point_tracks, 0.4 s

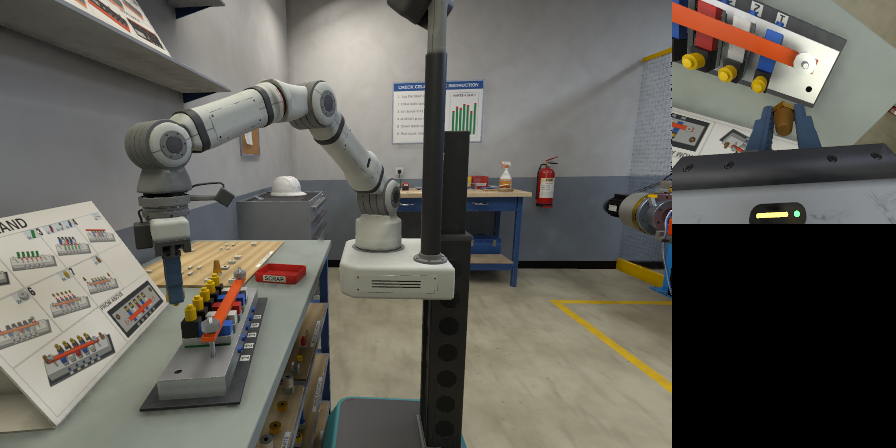R -252 106 553, 2 98 18, 50 15 -85, 23. Base. Camera 347, -2 -98 -18
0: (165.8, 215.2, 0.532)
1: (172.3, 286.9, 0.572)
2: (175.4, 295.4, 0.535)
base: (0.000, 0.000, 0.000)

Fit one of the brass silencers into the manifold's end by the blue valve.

0: (161.6, 260.1, 0.500)
1: (166.9, 335.1, 0.533)
2: (173.5, 342.6, 0.510)
